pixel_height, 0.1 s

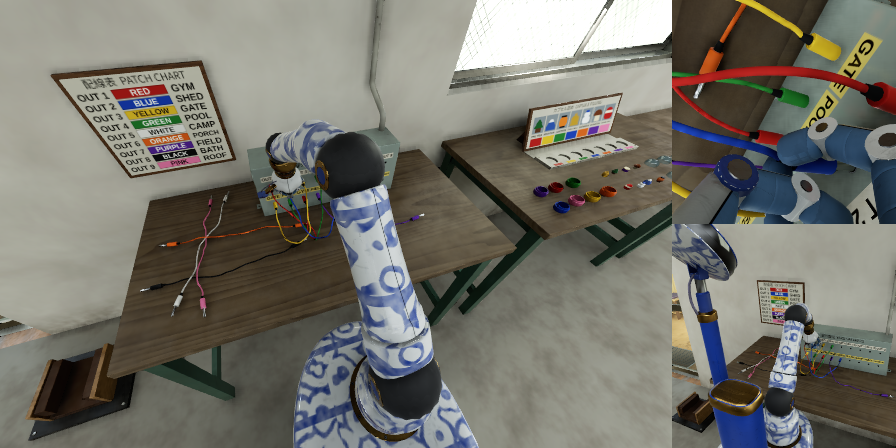R -158 571 637, -9 93 36, -24 -37 89, 14, tips 0 28 101, 8 0 130, -8 0 130. Base. Camera 705, 0 75 66, 100 0 0

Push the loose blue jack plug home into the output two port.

R288193136501500500486t500500500i487500491m514499490 B500500500
